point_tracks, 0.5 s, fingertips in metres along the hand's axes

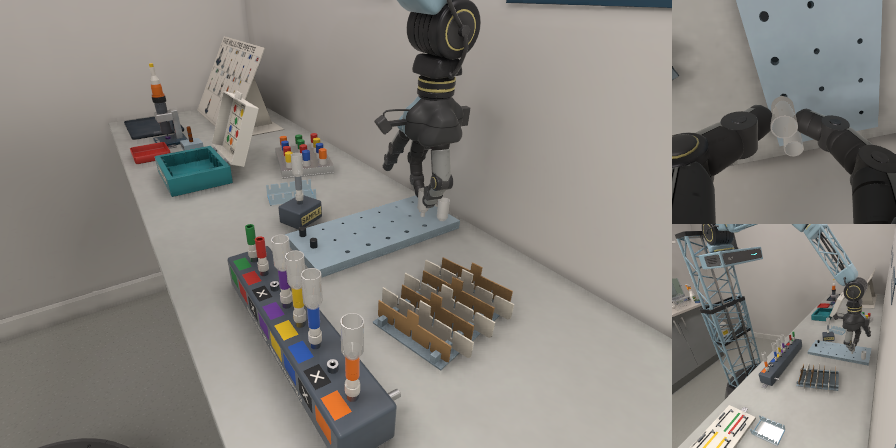R 165 -61 777, 2 85 53, -24 -51 82, 16, tips 0 -21 175, 30 117 164, 0 18 177, -30 116 164. Base. Camera 434, -2 -87 -50
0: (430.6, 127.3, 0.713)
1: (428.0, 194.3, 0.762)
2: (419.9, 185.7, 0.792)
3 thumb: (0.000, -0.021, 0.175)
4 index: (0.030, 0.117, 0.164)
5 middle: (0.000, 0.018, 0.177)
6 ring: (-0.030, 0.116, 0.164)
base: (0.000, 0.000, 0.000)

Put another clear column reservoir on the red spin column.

0: (388.2, 110.5, 0.642)
1: (386.5, 183.7, 0.697)
2: (382.2, 178.4, 0.714)
3 thumb: (0.000, -0.007, 0.169)
4 index: (0.030, 0.101, 0.174)
5 middle: (0.000, -0.004, 0.168)
6 ring: (-0.030, 0.100, 0.174)
